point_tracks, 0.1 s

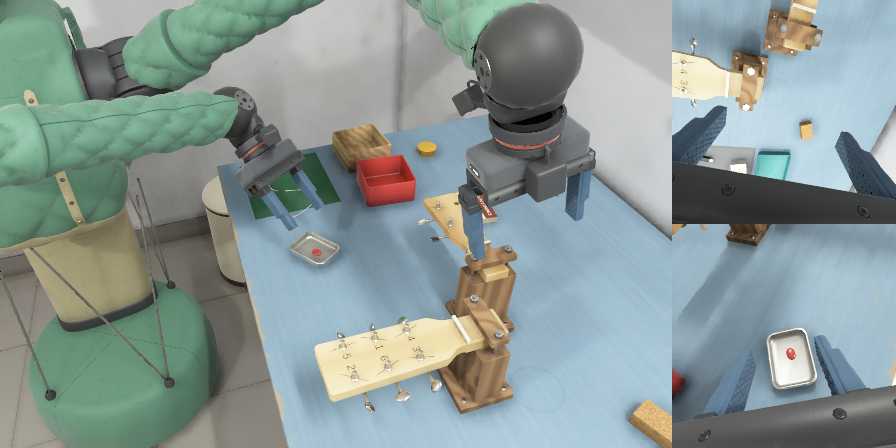R -56 -20 946, 58 81 9, -62 52 -59, 60. L 213 3 612, 23 71 67, 93 -36 7, 110. Camera 675, -3 -77 -64
0: (261.1, 154.7, 0.935)
1: (317.2, 200.1, 0.970)
2: (286.8, 223.4, 0.922)
10: (525.7, 138.7, 0.532)
11: (577.3, 205.2, 0.616)
12: (471.9, 246.9, 0.607)

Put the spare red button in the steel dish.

0: (252.7, 133.3, 0.918)
1: (316.7, 175.7, 0.963)
2: (270.9, 208.5, 0.895)
10: (525.8, 138.8, 0.532)
11: (577.4, 205.3, 0.616)
12: (472.0, 247.0, 0.607)
